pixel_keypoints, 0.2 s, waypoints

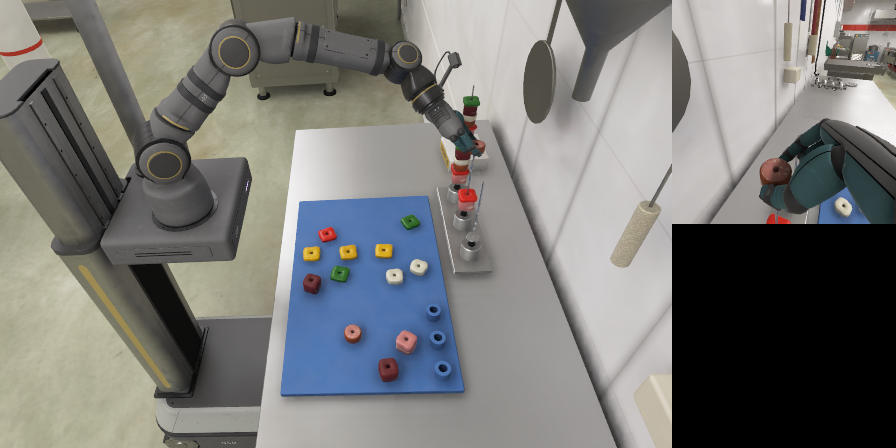R 271 -150 908, 73 49 48, -1 71 -70, 15, tips 13 20 104, 13 57 105, 6 38 53. Base. Camera 794, -7 -70 -71

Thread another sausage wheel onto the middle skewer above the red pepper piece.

R597346521635395514636404526t500508498i501493499m500500501 B500501500
